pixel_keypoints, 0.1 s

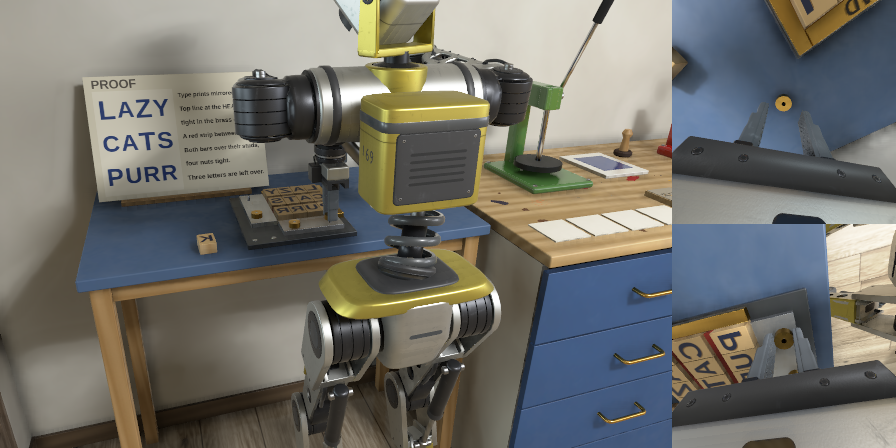R -12 -25 1150, -1 91 41, 30 39 -87, 24. L -7 -154 1417, -3 92 38, -88 -21 43, 41. Base. Camera 490, 1 -91 -41

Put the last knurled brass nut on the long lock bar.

R494406502492480498495489505 L498348500 B500500500
